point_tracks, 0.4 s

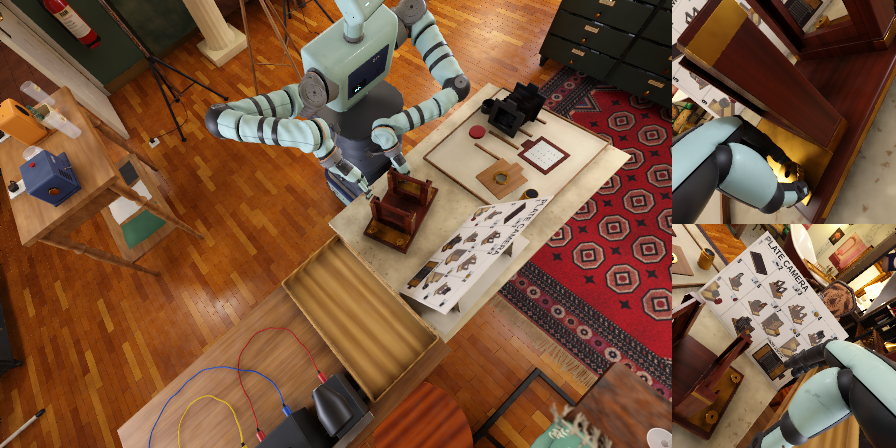R 57 -109 870, 20 40 89, 75 52 -40, 81, tips 13 -10 103, 18 89 104, 3 90 105. L 247 -173 1136, 20 40 90, -62 -66 43, 9, tips 14 -25 104, 12 -58 106, 6 -37 59. Base. Camera 1037, -20 -40 -89
0: (348.1, 161.1, 0.762)
1: (341.6, 177.4, 0.890)
2: (368.6, 193.8, 0.849)
3: (0.013, -0.010, 0.103)
4: (0.018, 0.089, 0.104)
5: (0.003, 0.090, 0.105)
10: (400.0, 158.8, 1.029)
11: (397.5, 175.1, 1.142)
12: (403.0, 179.7, 1.130)
13: (0.014, -0.025, 0.104)
14: (0.012, -0.058, 0.106)
15: (0.006, -0.037, 0.059)
base: (0.000, 0.000, 0.000)

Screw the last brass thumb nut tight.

0: (348.3, 161.0, 0.762)
1: (341.7, 177.3, 0.890)
2: (368.7, 193.7, 0.849)
10: (400.1, 158.8, 1.029)
11: (398.5, 175.8, 1.141)
12: (402.3, 179.0, 1.132)
13: (0.007, -0.038, 0.102)
14: (0.019, -0.045, 0.103)
